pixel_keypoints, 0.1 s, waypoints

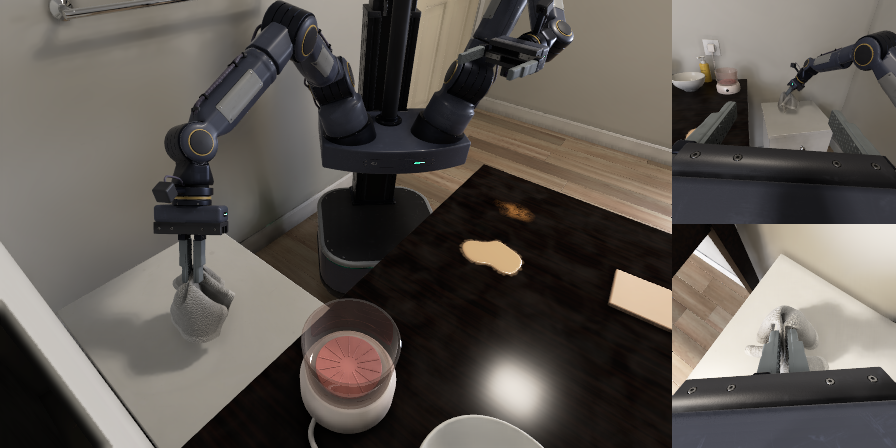R -247 88 654, -2 100 9, -100 -2 0, 8. L 305 -320 766, -81 42 -41, -59 -52 62, 110. Camera 1213, 2 -76 -65

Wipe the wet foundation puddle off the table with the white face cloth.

R363401404377516406362517403 L684242501
